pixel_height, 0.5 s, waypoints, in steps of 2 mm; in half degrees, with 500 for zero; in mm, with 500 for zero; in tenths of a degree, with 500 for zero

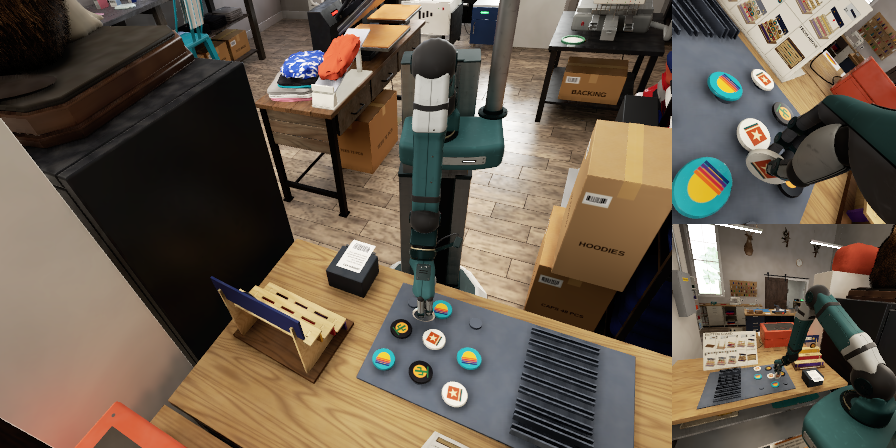R 117 890 603, -2 100 -7, -23 -7 -97, 2, tips 15 39 124, 24 56 125, 6 56 126. Base. Camera 1845, -9 68 73, 99 13 0

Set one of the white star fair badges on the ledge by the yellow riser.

R386298509496511508498t501508498i499497499m500495498 B500500500
